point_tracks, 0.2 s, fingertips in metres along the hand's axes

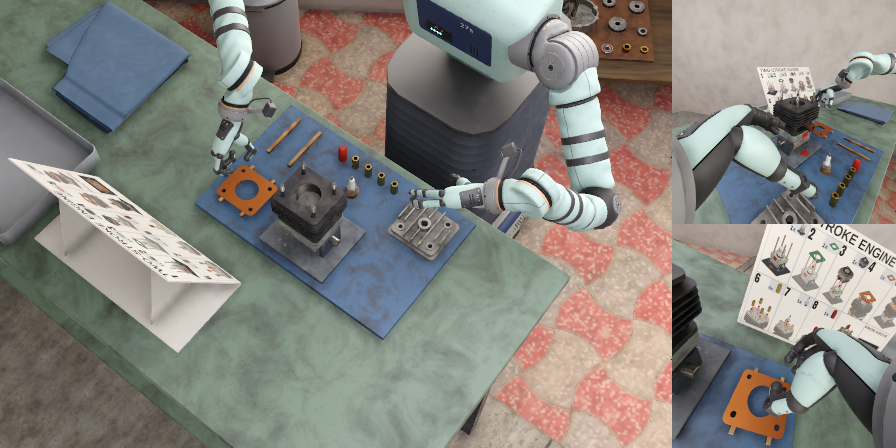R -196 -116 1883, 32 61 72, -76 62 -18, 18, tips 13 18 90, 14 61 91, 5 37 63. L 188 -72 1757, -46 -24 85, 86 -37 36, 81, tips 13 8 104, 17 -86 105, 3 -86 105. Base. Camera 1719, -2 -48 -87
0: (214.6, 126.4, 1.796)
1: (246.5, 160.8, 1.886)
2: (231.8, 172.3, 1.880)
3 thumb: (0.013, 0.018, 0.090)
4 index: (0.014, 0.061, 0.091)
5 middle: (0.005, 0.037, 0.063)
10: (470.3, 199.0, 1.654)
11: (454.7, 176.0, 1.775)
12: (411.6, 194.7, 1.738)
13 thumb: (0.013, 0.008, 0.104)
14 index: (0.017, -0.086, 0.105)
15 middle: (0.003, -0.086, 0.105)
base: (0.000, 0.000, 0.000)

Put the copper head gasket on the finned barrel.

0: (217.9, 138.6, 1.805)
1: (243.5, 169.8, 1.906)
2: (229.4, 181.6, 1.896)
5 middle: (0.005, 0.037, 0.062)
10: (469.1, 198.0, 1.654)
11: (459.8, 181.4, 1.780)
12: (413.9, 193.4, 1.746)
13 thumb: (0.013, 0.007, 0.104)
14 index: (0.018, -0.086, 0.105)
